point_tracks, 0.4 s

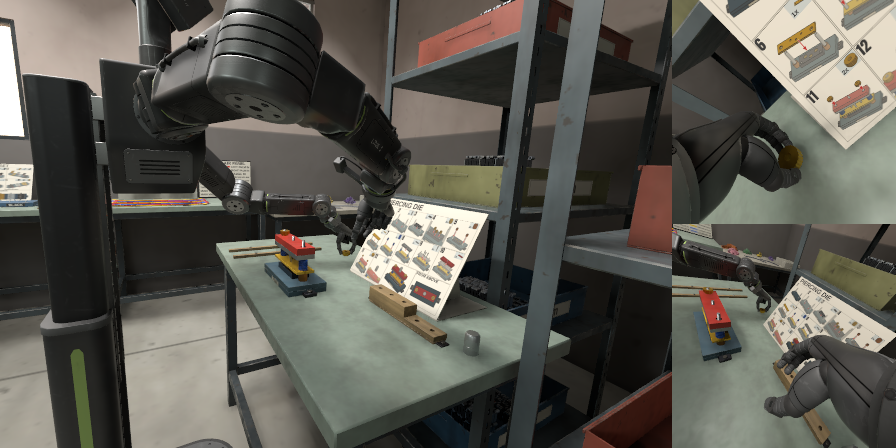R 52 20 703, -37 87 33, 44 -14 88, 40, tips 12 13 105, 20 65 106, 5 66 106, -8 34 55, -17 33 50. L 38 103 1212, -3 98 18, -90 5 -43, 26, tips 12 -19 104, 20 -57 105, 6 -57 105, -8 -34 51, -18 -33 46. Base. Camera 372, 4 -98 -18
0: (381.6, 181.9, 0.664)
1: (353.4, 234.5, 0.677)
2: (363.8, 229.8, 0.730)
3: (0.012, 0.013, 0.105)
4: (0.020, 0.065, 0.106)
5: (0.005, 0.066, 0.106)
6: (-0.008, 0.034, 0.055)
7: (-0.017, 0.033, 0.050)
10: (346.1, 219.0, 1.190)
11: (339.5, 251.0, 1.202)
12: (350.3, 249.9, 1.221)
13: (0.012, -0.019, 0.104)
14: (0.020, -0.057, 0.105)
15: (0.006, -0.057, 0.105)
16: (-0.008, -0.034, 0.051)
17: (-0.018, -0.033, 0.046)
base: (0.000, 0.000, 0.000)

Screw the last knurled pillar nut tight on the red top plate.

0: (381.4, 181.8, 0.664)
1: (353.3, 234.4, 0.676)
2: (363.7, 229.8, 0.730)
3: (0.013, 0.012, 0.105)
10: (333.7, 208.2, 1.096)
11: (328.1, 242.4, 1.116)
12: (337.0, 242.5, 1.119)
13: (0.013, -0.030, 0.102)
14: (0.019, -0.051, 0.104)
15: (0.006, -0.052, 0.103)
16: (-0.008, -0.034, 0.048)
17: (-0.017, -0.033, 0.044)
